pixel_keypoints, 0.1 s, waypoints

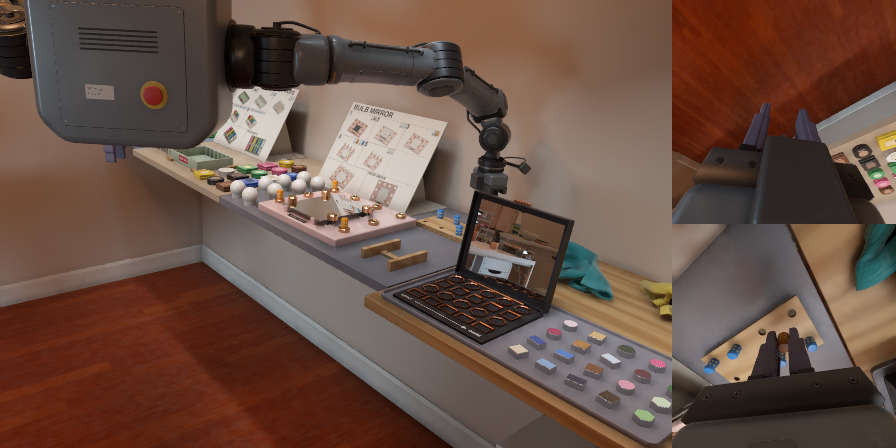R 385 -19 1536, -4 94 33, 27 33 -91, 17. L -613 -189 1651, -5 94 33, 18 -32 93, 38. Base. Camera 543, 5 -94 -33

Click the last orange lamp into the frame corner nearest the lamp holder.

R633412508626476503630480513 L276333500286394500275401500 B499500500
